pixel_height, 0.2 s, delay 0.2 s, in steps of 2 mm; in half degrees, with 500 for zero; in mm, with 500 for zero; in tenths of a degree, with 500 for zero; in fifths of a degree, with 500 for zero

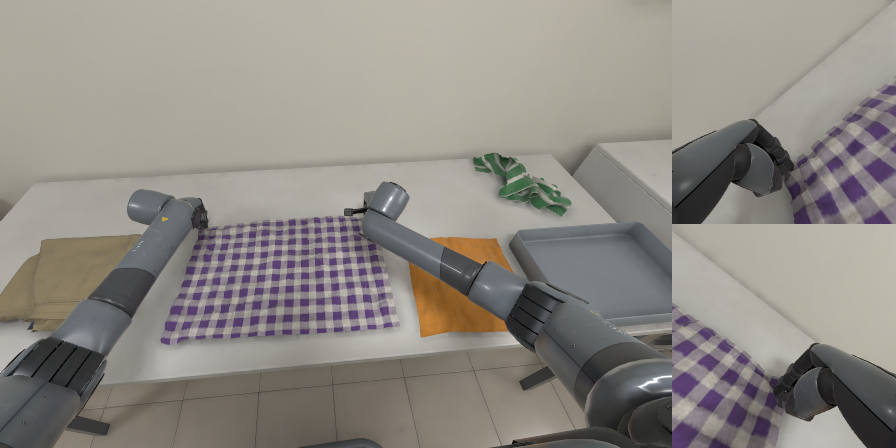R 99 637 576, 0 100 5, -1 -5 100, 0, tips 16 45 122, 24 54 125, 6 52 125, -13 52 121. L -387 636 548, -1 100 3, 9 3 -100, 0, tips 16 -50 120, 24 -55 124, 6 -53 123, -13 -51 121. Base. Head -7 49. Camera 1488, 0 75 66, 100 0 0

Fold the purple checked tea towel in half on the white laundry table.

R368218425500500500507t500487501i501510501m500509501r499507500 L200226426t501502500i500503499m500500501r500499500 B500500500
